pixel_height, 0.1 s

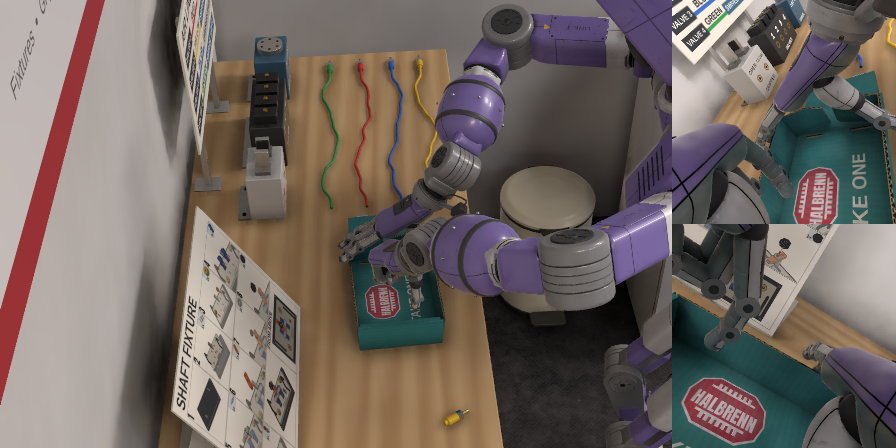R 23 1456 1439, -2 99 -11, -100 -2 -4, 96, tips 17 -37 105, 27 143 97, 4 144 110, -17 145 97. L 24 1403 1324, 0 100 0, 61 0 -79, 40, tips 15 -4 123, 23 -77 126, 6 -40 64, -10 -38 59. Base. Camera 1498, -4 68 73, 100 6 0

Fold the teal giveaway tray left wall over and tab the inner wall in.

R394267026501500505500t498501500i500500500m501498502r500500500 L397289093500500500501t500500500i500500500m500500500r500500500 B500500500
